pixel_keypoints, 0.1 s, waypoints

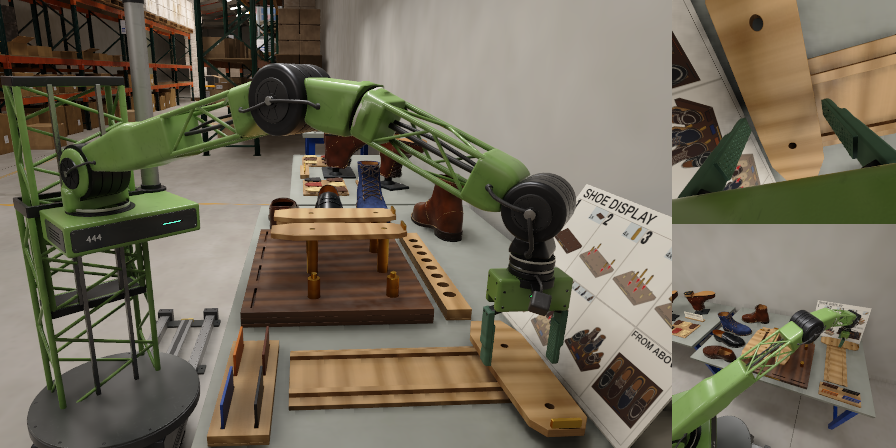R 288 206 785, -1 96 29, -100 1 -7, 96. Base. Camera 467, 1 -96 -29

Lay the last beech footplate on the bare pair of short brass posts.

R689605507715707507644711506 B500500500
